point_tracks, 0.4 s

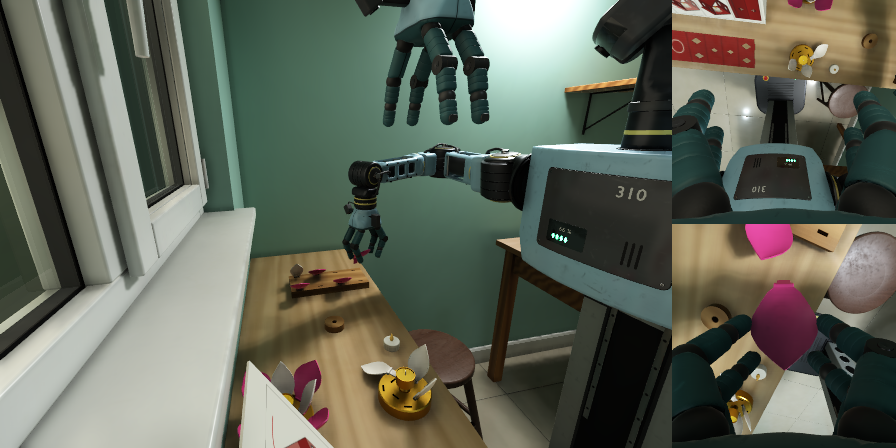R 81 82 860, 2 95 31, 84 -19 52, 52, tips 19 -34 131, 19 34 131, -19 30 130, -19 -30 130. L 109 -131 369, 3 96 30, -29 -27 92, 112, tips 19 66 131, 19 -66 131, -19 -66 131, -19 66 131. Base. Camera 498, -3 -95 -30
0: (364.3, 211.1, 0.823)
1: (353.6, 255.8, 0.841)
2: (374.0, 249.7, 0.878)
3: (0.019, -0.034, 0.131)
4: (0.019, 0.034, 0.131)
5: (-0.019, 0.030, 0.130)
6: (-0.019, -0.030, 0.130)
10: (433.3, -5.1, 0.333)
11: (399.9, 115.4, 0.429)
12: (463.8, 109.5, 0.308)
13: (0.019, 0.066, 0.131)
14: (0.019, -0.066, 0.131)
15: (-0.019, -0.066, 0.131)
16: (-0.019, 0.066, 0.131)
base: (0.000, 0.000, 0.000)

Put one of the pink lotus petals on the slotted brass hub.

0: (386.0, 226.4, 0.695)
1: (379.5, 279.6, 0.708)
2: (390.8, 270.2, 0.752)
3: (0.019, -0.031, 0.131)
4: (0.019, 0.030, 0.131)
10: (433.6, -5.2, 0.333)
11: (400.0, 115.3, 0.429)
12: (464.0, 109.4, 0.308)
